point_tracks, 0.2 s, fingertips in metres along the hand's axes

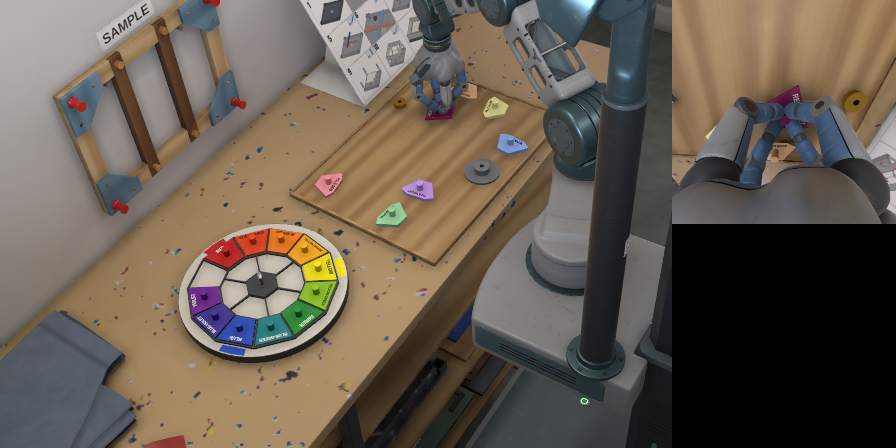R 232 -266 2099, 13 69 72, -20 -69 70, 9, tips 0 -13 157, 14 0 157, 0 15 156, -14 0 157. Base. Camera 1388, -13 -68 -72
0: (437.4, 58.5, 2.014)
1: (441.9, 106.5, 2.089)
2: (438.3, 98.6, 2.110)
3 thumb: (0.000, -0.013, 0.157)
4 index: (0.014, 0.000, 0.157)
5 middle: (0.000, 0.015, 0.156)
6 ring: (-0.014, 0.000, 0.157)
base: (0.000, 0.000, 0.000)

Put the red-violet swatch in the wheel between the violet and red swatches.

0: (437.1, 53.5, 2.004)
1: (441.1, 100.7, 2.083)
2: (438.5, 95.2, 2.097)
3 thumb: (0.000, -0.009, 0.155)
4 index: (0.008, 0.000, 0.153)
5 middle: (0.000, 0.008, 0.153)
6 ring: (-0.007, 0.000, 0.154)
